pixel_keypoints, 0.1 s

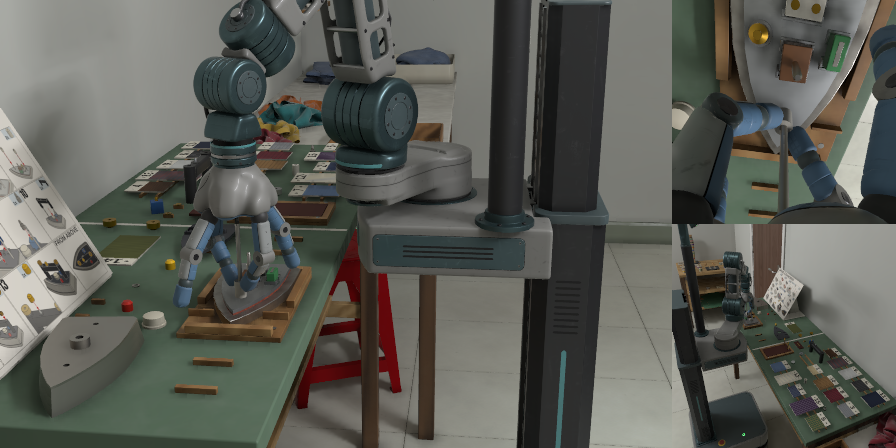R -131 72 1203, 2 95 30, 72 20 -66, 10, tips 0 -15 157, 97 0 156, 0 14 156, -98 0 155. Base. Camera 493, -2 -95 -31

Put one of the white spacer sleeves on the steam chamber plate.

R399451500398573499410580501t500499500i501500500m500501500r499500501 B500500500
